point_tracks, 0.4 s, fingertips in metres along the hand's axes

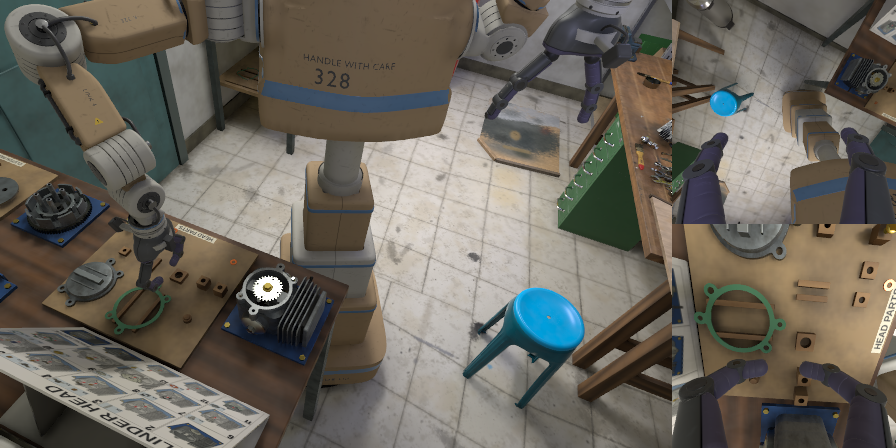R -350 103 838, -10 66 74, 32 -68 65, 32, tips 0 -25 130, 0 24 131. L 306 -167 604, -10 66 74, -99 0 -13, 126, tips 0 75 146, 0 -74 147. Base. Camera 790, 10 -66 -74
0: (152.6, 235.9, 0.749)
1: (158.7, 282.6, 0.821)
2: (173.7, 263.4, 0.855)
3 thumb: (0.000, -0.025, 0.130)
4 index: (0.000, 0.024, 0.131)
10: (584.6, 30.1, 0.515)
11: (493.7, 109.5, 0.594)
12: (583.8, 113.6, 0.614)
13 thumb: (0.000, 0.075, 0.146)
14 index: (0.000, -0.074, 0.147)
base: (0.000, 0.000, 0.000)

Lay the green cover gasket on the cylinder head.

0: (137.2, 244.6, 0.771)
1: (143.7, 289.2, 0.843)
2: (159.6, 270.7, 0.876)
3 thumb: (0.000, -0.025, 0.131)
10: (584.4, 29.9, 0.515)
11: (493.5, 109.4, 0.594)
12: (583.7, 113.4, 0.614)
